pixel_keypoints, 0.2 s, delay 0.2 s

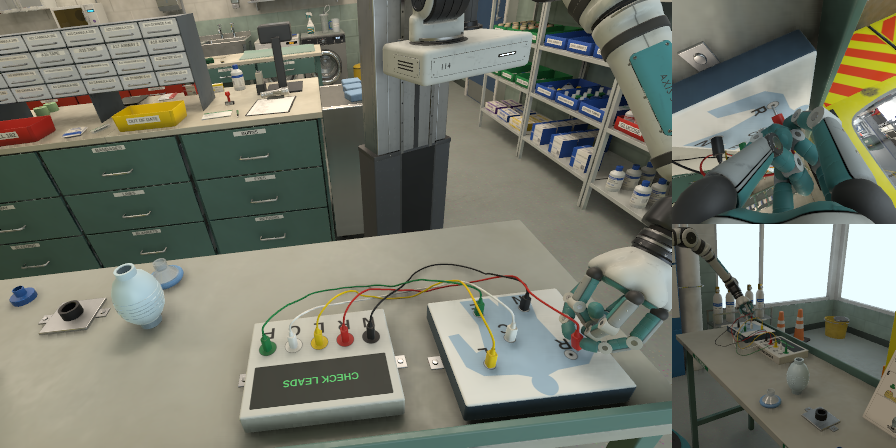R 356 168 534, -52 83 22, -76 -32 -57, 24, tips 0 32 89, 9 0 140, -3 -11 124, 8 -14 107, -14 -1 143. Base. Camera 1381, -10 -83 -54

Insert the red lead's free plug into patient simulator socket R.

R795583514745681516732675510t500496510i484499489m492495487r504497486l517502490 B500500500
